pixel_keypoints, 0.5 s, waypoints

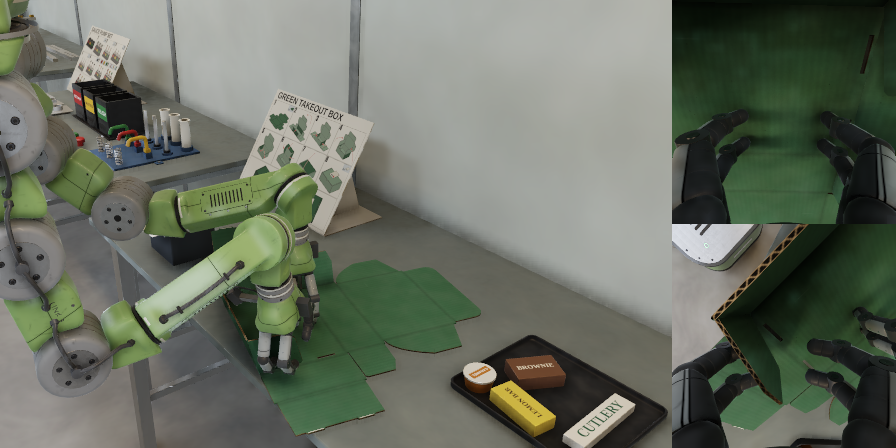R -77 222 1143, 12 78 61, 28 -62 73, 47, tips 18 -32 130, 18 31 131, -18 31 131, -18 -31 131. L -81 164 1308, 0 91 42, -39 -39 83, 80, tips 18 48 147, 18 -48 146, -18 -49 147, -18 49 146. Base. Camera 1522, 1 -91 -42

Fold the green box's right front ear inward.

R446604524448694527449654525t501501501i500500500m500500500r500500500 L456554507448614508466654505t500500500i500496501m500501500r500493502 B500500500
